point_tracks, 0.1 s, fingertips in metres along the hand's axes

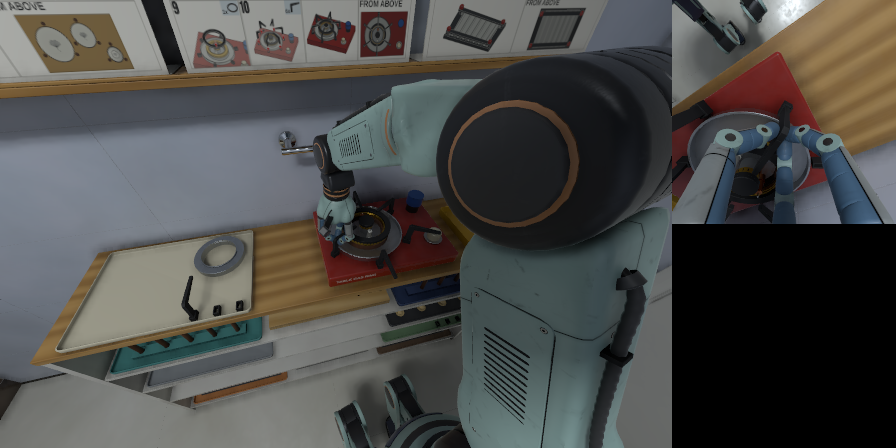R 2 37 627, 1 71 71, -68 -51 52, 5, tips 0 -14 146, 5 5 146, -8 6 145. Base. Head -23 45. Camera 584, 0 -71 -71
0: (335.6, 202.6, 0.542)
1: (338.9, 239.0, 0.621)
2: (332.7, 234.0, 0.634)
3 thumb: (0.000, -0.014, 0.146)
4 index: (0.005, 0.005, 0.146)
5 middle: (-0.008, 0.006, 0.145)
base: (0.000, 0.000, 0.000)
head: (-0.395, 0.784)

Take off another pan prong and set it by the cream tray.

0: (335.6, 202.3, 0.542)
1: (338.3, 238.4, 0.622)
2: (333.3, 234.4, 0.632)
3 thumb: (0.000, 0.002, 0.137)
4 index: (-0.012, -0.008, 0.132)
5 middle: (0.007, -0.004, 0.135)
head: (-0.394, 0.784)
